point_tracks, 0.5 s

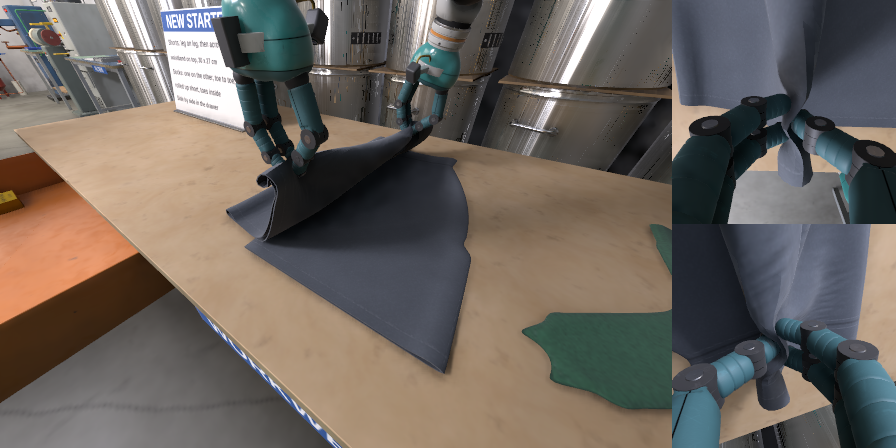R 158 -208 525, -14 61 78, -72 -60 33, 0, tips 0 -10 145, 12 2 146, -12 3 146. L -53 -74 290, 6 73 68, 79 37 -48, 0, tips 0 12 145, 12 -3 147, -12 -2 145. Base. Head -15 38. Camera 1047, 0 -79 -62
0: (435.5, 62.0, 0.432)
1: (413.3, 127.3, 0.522)
2: (405.5, 122.8, 0.529)
3: (0.000, -0.010, 0.145)
4: (0.012, 0.002, 0.146)
5: (-0.012, 0.003, 0.146)
10: (263.2, 30.4, 0.209)
11: (296.0, 161.7, 0.285)
12: (284.0, 157.4, 0.295)
13: (0.000, 0.012, 0.145)
14: (0.012, -0.003, 0.147)
15: (-0.012, -0.002, 0.145)
base: (0.000, 0.000, 0.000)
head: (-0.261, 0.664)

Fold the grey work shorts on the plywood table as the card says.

0: (445.2, 69.2, 0.431)
1: (417.9, 132.1, 0.523)
2: (409.8, 127.6, 0.528)
3: (0.000, 0.017, 0.129)
4: (0.012, -0.020, 0.133)
5: (-0.012, -0.019, 0.134)
10: (302.4, 48.8, 0.191)
11: (327.1, 181.5, 0.271)
12: (313.0, 176.3, 0.280)
13: (0.000, -0.017, 0.129)
14: (0.012, 0.021, 0.133)
15: (-0.012, 0.017, 0.135)
